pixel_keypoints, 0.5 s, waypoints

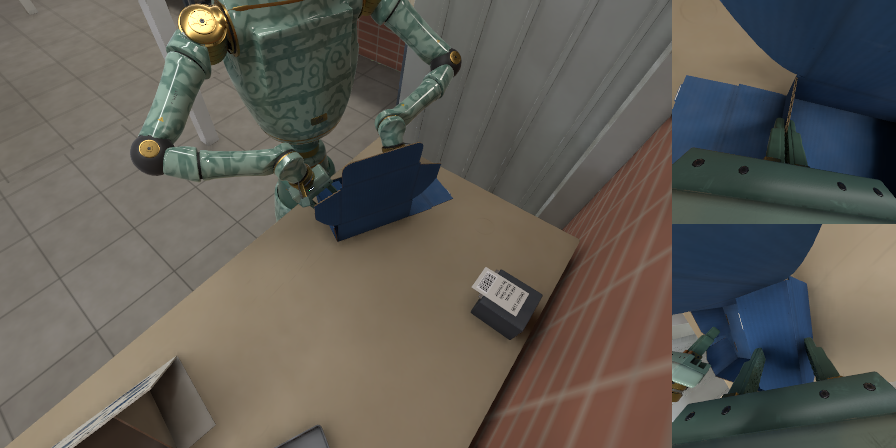R -20 -62 966, 51 44 74, -78 60 18, 56. L 204 -99 1032, 23 89 40, -92 33 -21, 2. Base. Camera 836, -2 -58 -81

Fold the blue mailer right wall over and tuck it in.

R486431524503470534483482511 L559398490562453497565451495 B500500500
